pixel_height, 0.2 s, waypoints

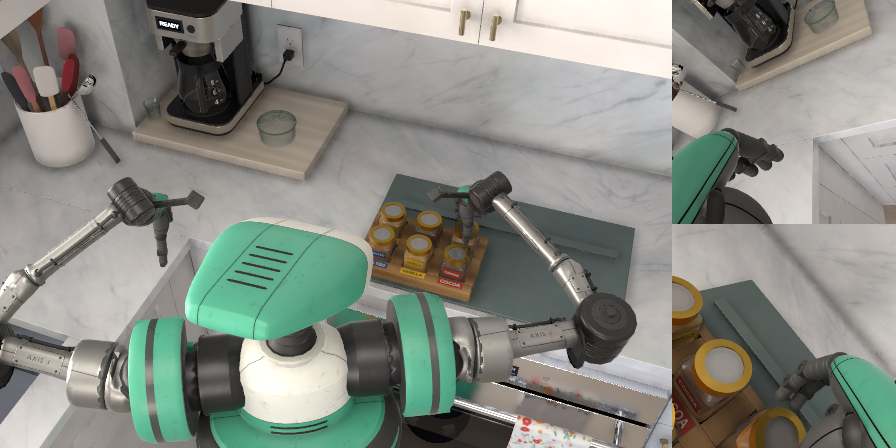R 259 1161 1168, -1 100 -1, 0 1 100, 61, tips 15 9 124, 24 84 125, 6 84 125, -10 40 66, -21 40 59. L -349 1036 1018, 0 100 0, 11 0 -99, 96, tips 15 12 123, 21 -106 124, 4 -106 125, -13 -107 122, -28 -104 102. Base. Camera 1258, -1 70 71, 100 2 0

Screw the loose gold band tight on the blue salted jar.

R464225096501446501501t500500500i500501500m500500500r500500500l500499501 L163237222 B500500500
